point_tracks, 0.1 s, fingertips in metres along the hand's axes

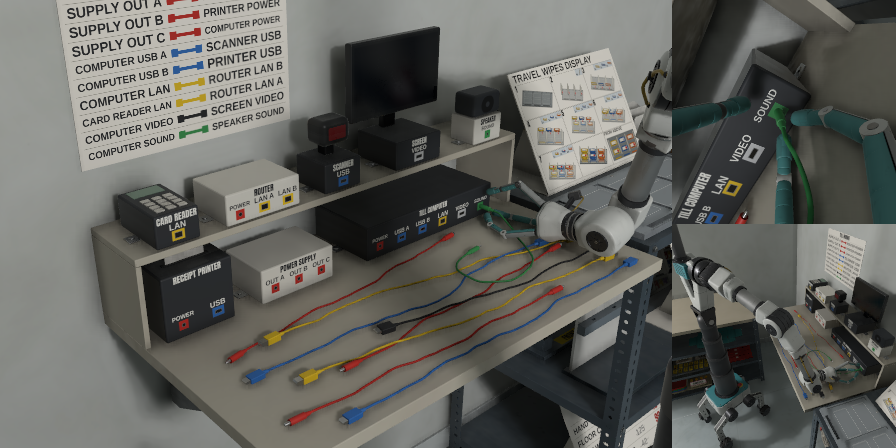R 351 -29 1817, -63 -16 76, 12 95 30, 35, tips 0 -43 200, 13 7 200, -12 7 200. Base. Camera 1621, -1 -91 -42
0: (535.2, 218.2, 1.726)
1: (490.7, 198.3, 1.809)
2: (492.3, 221.7, 1.826)
3 thumb: (0.000, -0.043, 0.200)
4 index: (0.013, 0.007, 0.200)
5 middle: (-0.012, 0.007, 0.200)
base: (0.000, 0.000, 0.000)

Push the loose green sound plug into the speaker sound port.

0: (535.6, 217.9, 1.725)
1: (491.0, 197.9, 1.808)
2: (492.6, 221.4, 1.825)
4 index: (0.012, 0.008, 0.200)
5 middle: (-0.013, 0.007, 0.199)
